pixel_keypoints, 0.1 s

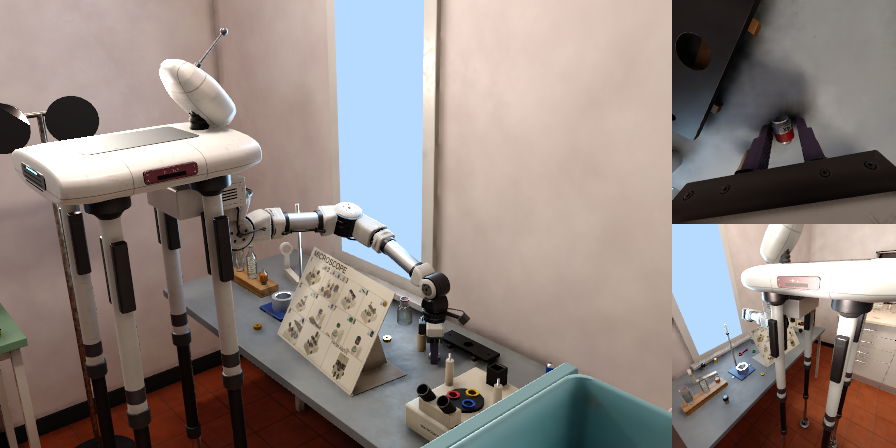R 284 384 1947, 3 94 33, -11 33 -94, 34. Base. Camera 1026, -3 -94 -33

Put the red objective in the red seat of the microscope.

R597640500596690496596701503
